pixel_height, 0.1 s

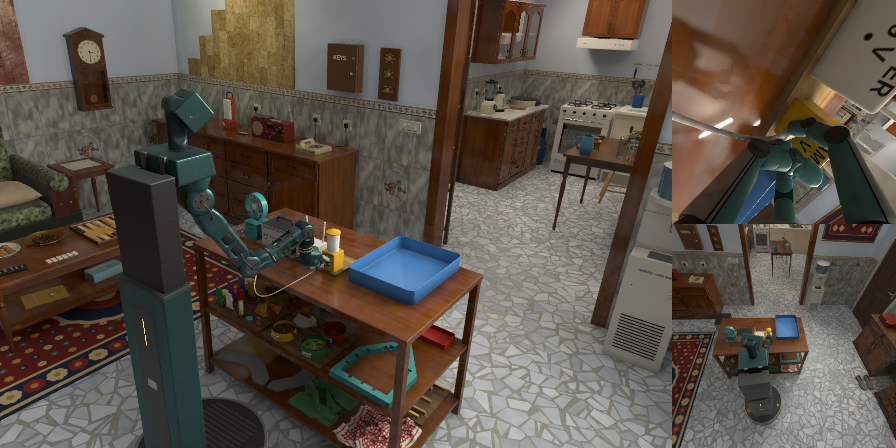R -32 986 1876, 45 69 57, 43 -73 53, 20, tips 0 30 107, 12 7 151, -10 6 149. Base. Camera 1040, 1 39 92, 100 -3 0

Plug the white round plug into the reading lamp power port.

R322264054500500500503t500500500i476486482m524486481
